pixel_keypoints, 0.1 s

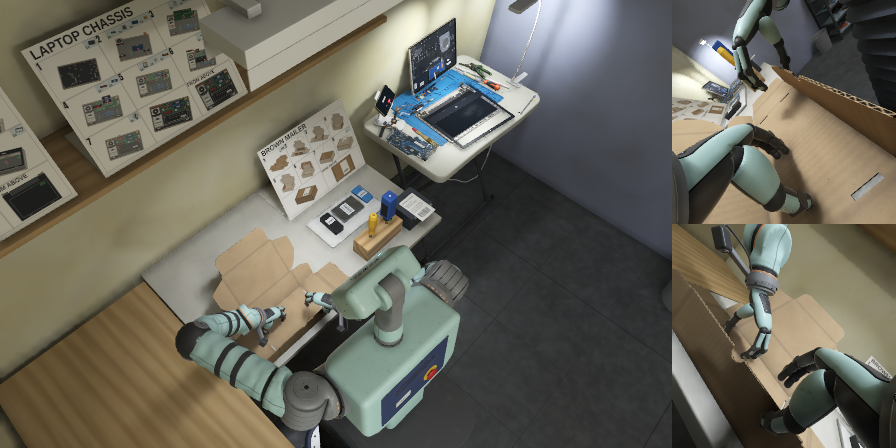R -67 273 1692, -29 44 85, -82 -57 2, 42, tips 11 11 105, 18 66 105, 4 66 105. L -202 333 1713, -2 59 81, -65 61 -45, 55, tips 13 -5 104, 18 -71 105, 2 -76 105. Base. Camera 1597, 1 -59 -81

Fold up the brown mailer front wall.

R483601505480625505470611507t501509499i500500500 L436625503429664501447638504t500501500i499498500m502497502 B500500500
